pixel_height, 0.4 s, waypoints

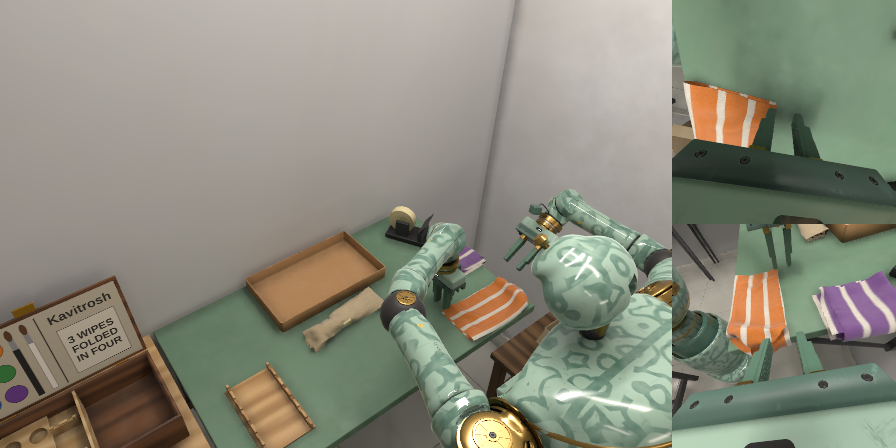R 454 1036 1074, -69 57 -45, -54 -1 84, 34. L 240 1061 960, 4 100 -4, -55 5 84, 24. Base. Camera 1087, -2 64 77, 100 4 0

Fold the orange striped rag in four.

R513260051 L439291056504500502500 B500500500
